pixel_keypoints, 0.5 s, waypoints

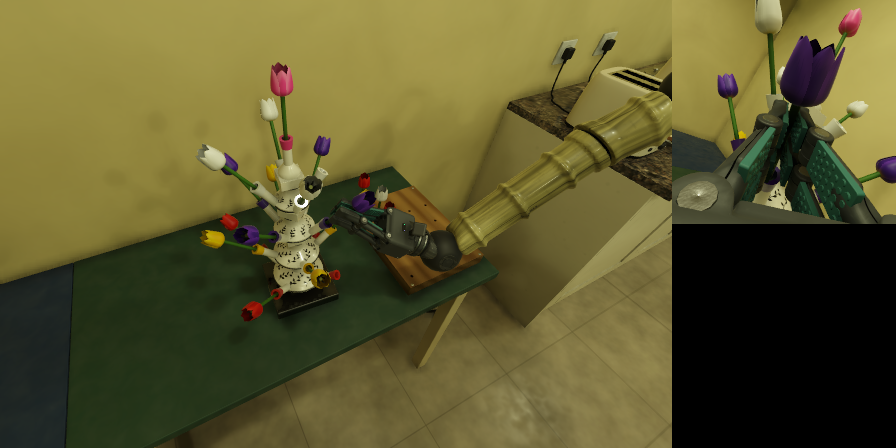R 13 -21 616, -89 -33 -31, 14 -85 51, 5. Base. Camera 706, 3 -69 -72

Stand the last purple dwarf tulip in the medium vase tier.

R555516512502491516503479511 B500500500
